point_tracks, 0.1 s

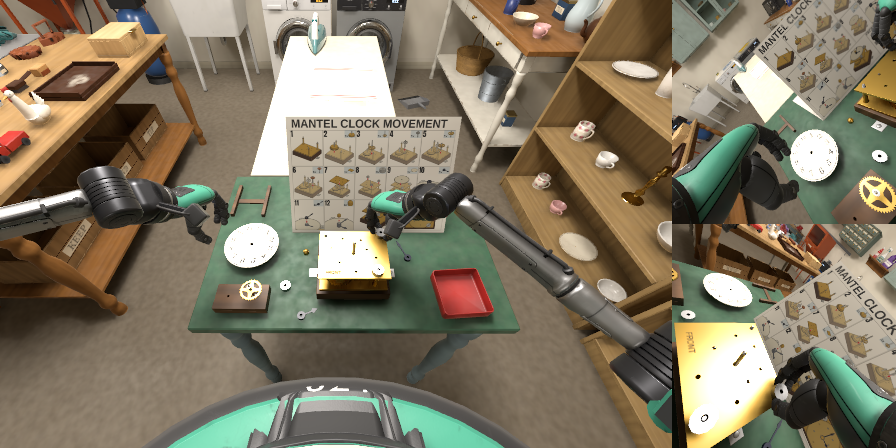R 104 18 649, 1 62 79, -63 -61 48, 17, tips 15 29 124, 24 62 126, 6 61 125, -10 43 56, -22 42 51. L -252 9 576, -1 62 79, -25 76 -60, 36, tips 15 -21 124, 23 -72 125, 6 -72 125, -10 -40 66, -22 -40 60. Base. Head 0 52. Camera 1489, 0 -62 -78
0: (387.3, 194.6, 0.554)
1: (385.8, 235.8, 0.639)
2: (374.4, 225.8, 0.658)
3: (0.015, 0.029, 0.124)
4: (0.024, 0.062, 0.126)
5: (0.006, 0.061, 0.125)
6: (-0.010, 0.043, 0.056)
7: (-0.022, 0.042, 0.051)
10: (189.3, 185.5, 0.482)
11: (205.6, 238.3, 0.560)
12: (219.5, 217.4, 0.593)
13: (0.015, -0.021, 0.124)
14: (0.023, -0.072, 0.125)
15: (0.006, -0.072, 0.125)
16: (-0.010, -0.040, 0.066)
17: (-0.022, -0.040, 0.060)
base: (0.000, 0.000, 0.000)
head: (0.002, 0.899)

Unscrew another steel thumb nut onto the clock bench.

0: (388.0, 194.4, 0.554)
1: (384.8, 232.0, 0.646)
2: (375.4, 229.1, 0.651)
3: (0.016, 0.044, 0.120)
4: (0.023, 0.055, 0.123)
5: (0.006, 0.056, 0.123)
10: (188.9, 185.4, 0.482)
11: (205.3, 238.2, 0.560)
12: (219.2, 217.4, 0.593)
head: (0.000, 0.898)
